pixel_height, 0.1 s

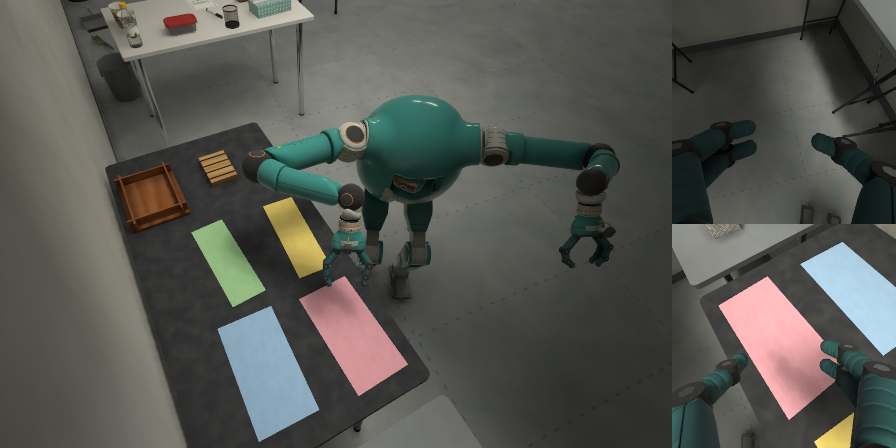R 71 991 595, -1 82 -58, -100 2 3, 79, tips 0 -49 146, 12 48 147, -12 48 146. L 731 948 636, 11 82 -57, -98 0 -18, 56, tips 0 37 134, 12 -36 136, -12 -36 136. Base. Camera 1136, 3 78 62, 100 -4 0

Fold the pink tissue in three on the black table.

R346282142503505499501t500500500i500500500m500500501 L582263189500500500500t500501500i500500499m500500500 B500500500
